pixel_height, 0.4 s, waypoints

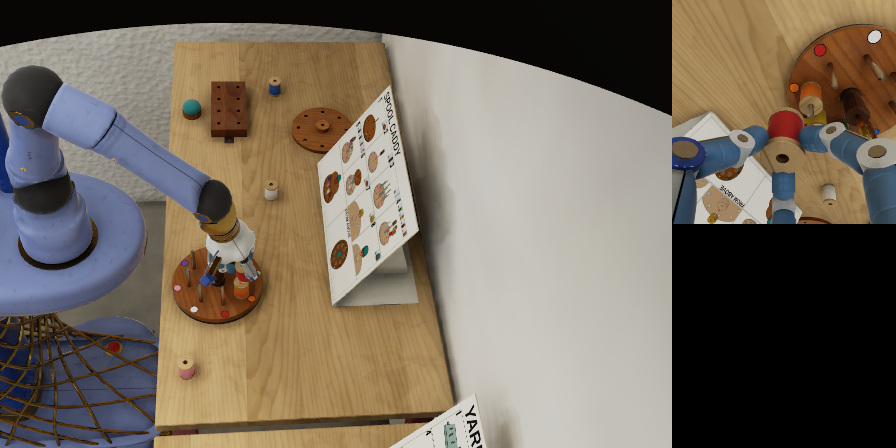R -86 1329 952, 19 97 16, -61 -1 79, 26, tips 0 -21 146, 18 10 146, -18 10 146. Base. Camera 1512, 6 78 63, 100 -7 0

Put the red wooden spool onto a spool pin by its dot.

R219257188501491500485t500510496i487493494m513493494
